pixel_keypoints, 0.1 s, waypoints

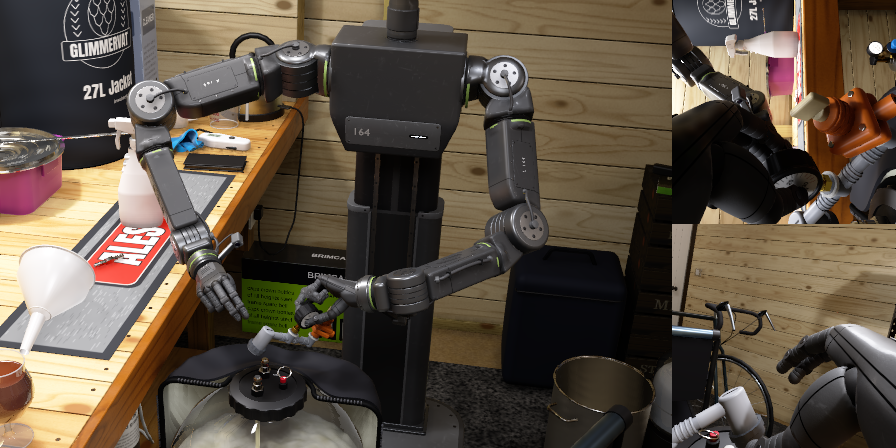R -169 160 1633, 57 81 -12, -2 -14 -99, 58, tips 13 4 104, 20 74 105, 5 74 105, -8 34 55, -18 32 50. L -54 167 1653, -78 62 5, 48 65 -59, 14, tips 13 -26 103, 19 -52 105, 4 -52 105, -9 -36 47, -18 -35 43. Camera 1762, 3 -90 -43

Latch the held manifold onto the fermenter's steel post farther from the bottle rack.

R369550500408632502403630498t500500500i500500500m500500500r500500499l500501500 L521575500472641503467630498t504465480i498520491m500519490r500500500l501501501
